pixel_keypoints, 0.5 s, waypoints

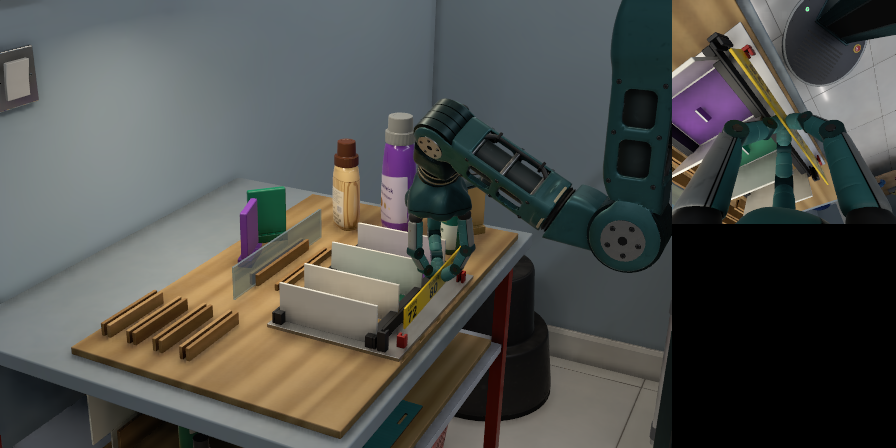R 150 68 1366, 5 93 36, 4 36 -93, 0, tips 0 -7 150, 9 5 152, -6 3 151. Base. Camera 1519, 0 -92 -38

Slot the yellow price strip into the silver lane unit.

R599456503599568501601577497t500511494i482490489m517491488 B500500500
